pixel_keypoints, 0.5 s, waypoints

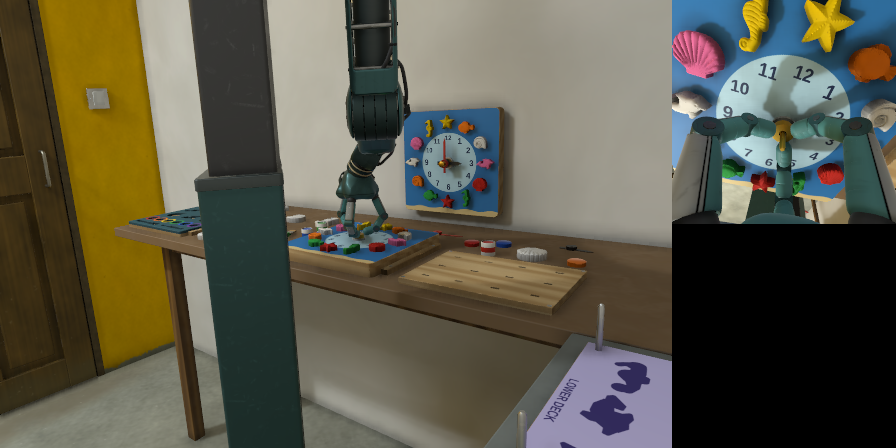R 55 28 1150, 5 97 22, 61 15 -78, 20, tips 0 -19 136, 15 9 136, -15 9 136. Base. Camera 325, -6 -97 -22

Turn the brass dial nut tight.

R520442501517515504529520498t500497500i503502500m496502500 B500500500
